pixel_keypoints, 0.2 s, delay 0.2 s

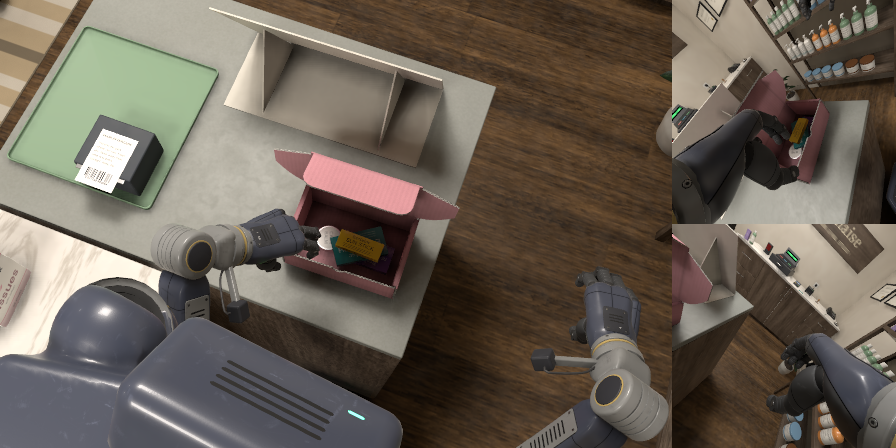R 379 129 1022, 5 10 99, 22 -97 9, 60, tips 15 9 124, 21 85 125, 4 84 125, -12 85 122, -27 87 109. L -73 55 1085, 12 28 95, -89 45 -2, 44, tips 15 -18 124, 24 -76 125, 6 -76 125, -10 -40 66, -21 -39 60. Base. Camera 2096, 0 -34 -94

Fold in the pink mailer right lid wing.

R769625500737651501745594499t551585456i505553477m501567479r495553483l490527486 L440521500437562500473534500t500500500i500500500m500500500r500500500l500499499 B500500500
